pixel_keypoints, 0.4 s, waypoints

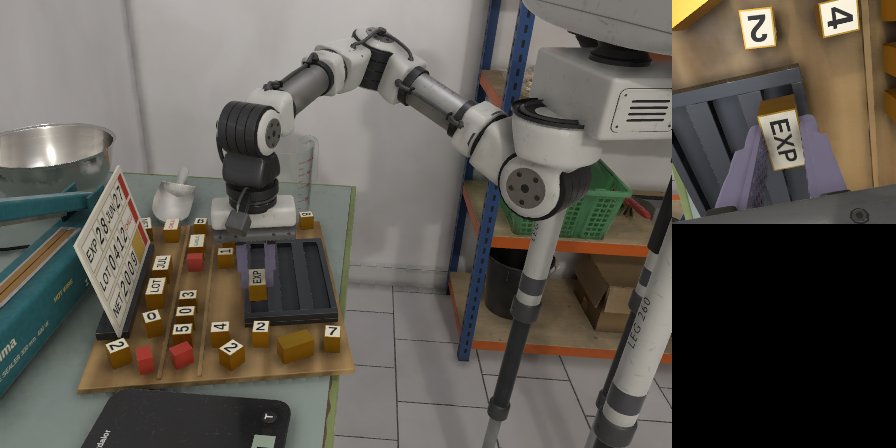R -115 78 799, -2 88 47, -99 5 -14, 24. Base. Camera 521, 3 -88 -47

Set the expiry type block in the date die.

R420490512435597511412598513 B500500500
